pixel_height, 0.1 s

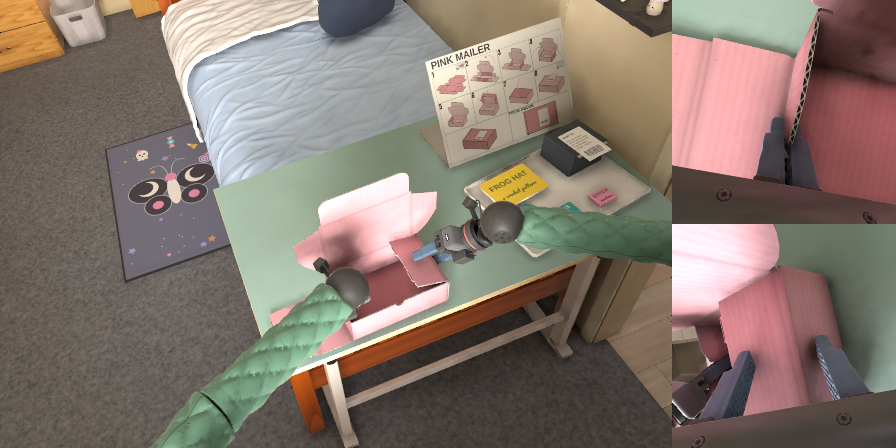R 105 1047 792, -70 70 16, 71 64 29, 57. L -105 1110 709, -16 91 38, 93 0 38, 2. Base. Camera 1129, -8 75 65, 99 10 0

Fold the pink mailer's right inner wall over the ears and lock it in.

R425258075511502483491 L339307019499500500498 B500500500
